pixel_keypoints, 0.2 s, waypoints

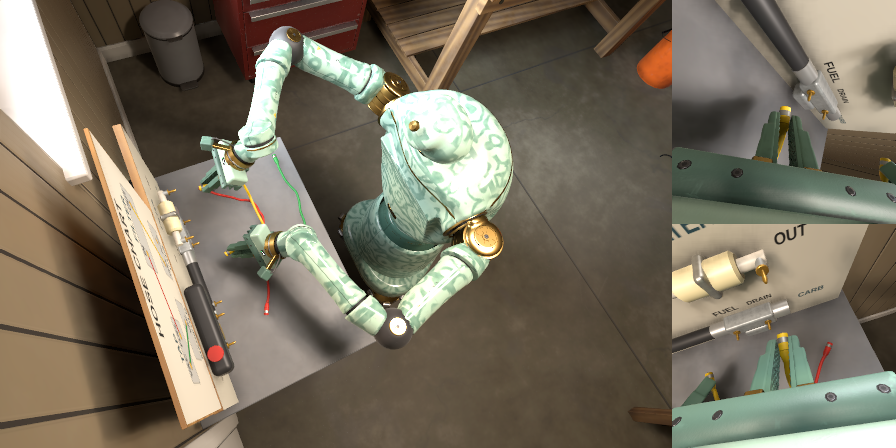R -325 -99 1024, -72 44 53, -33 -90 30, 12. L -266 70 1062, -88 12 45, -36 -80 -48, 12. Base. Camera 1134, 13 -36 -93

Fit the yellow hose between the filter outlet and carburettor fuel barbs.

R394394488369441488366431484 L428523523389516521392526517 B500500500
